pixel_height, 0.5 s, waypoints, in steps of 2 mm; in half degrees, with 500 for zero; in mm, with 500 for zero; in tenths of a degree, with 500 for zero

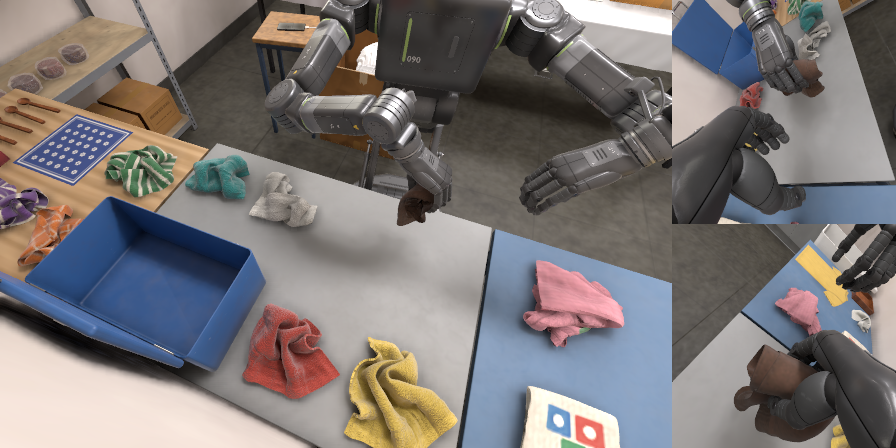R 192 548 431, -1 100 0, 94 1 -33, 23, tips 15 29 124, 21 67 125, 4 67 125, -12 62 122, -28 64 109. L 394 467 365, 0 100 0, 100 0 1, 55, tips 14 -12 125, 21 -82 125, 4 -82 126, -13 -82 122, -28 -85 109. Base. Camera 1514, 0 84 54, 100 0 0

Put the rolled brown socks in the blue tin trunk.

R423194483500500500499t500501500i500499500m500501500r500500500l500500500 L546195523500501500501t500500500i500500500m500500500r500499500l500500500 B561373499
